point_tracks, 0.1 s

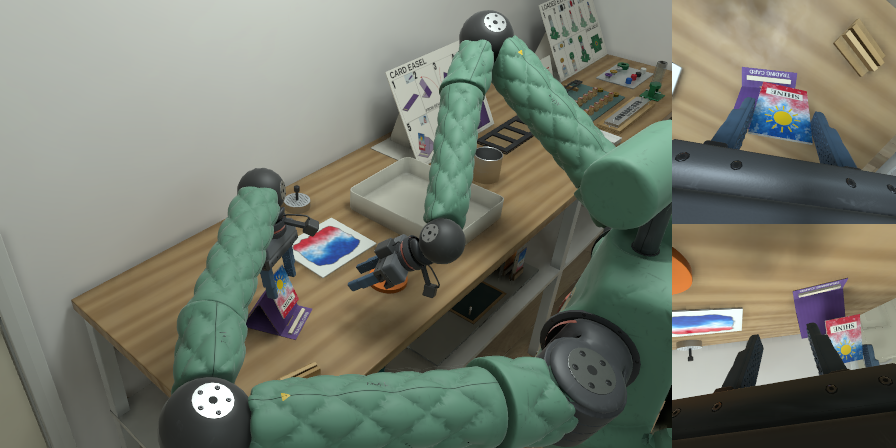R 48 110 1342, -74 37 56, -32 54 -78, 51. L -110 115 1284, 13 84 53, -43 53 -73, 64. Base. Camera 966, 1 -82 -58
0: (404.1, 255.9, 1.275)
1: (362.8, 265.4, 1.369)
2: (353.1, 285.7, 1.314)
10: (269.4, 230.6, 1.220)
11: (269.8, 293.1, 1.253)
12: (290.3, 268.3, 1.315)
base: (0.000, 0.000, 0.000)

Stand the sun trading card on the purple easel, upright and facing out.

0: (403.8, 256.0, 1.275)
1: (362.5, 265.5, 1.370)
2: (352.9, 285.9, 1.315)
10: (267.4, 236.6, 1.259)
11: (273.3, 297.2, 1.289)
12: (289.2, 273.0, 1.351)
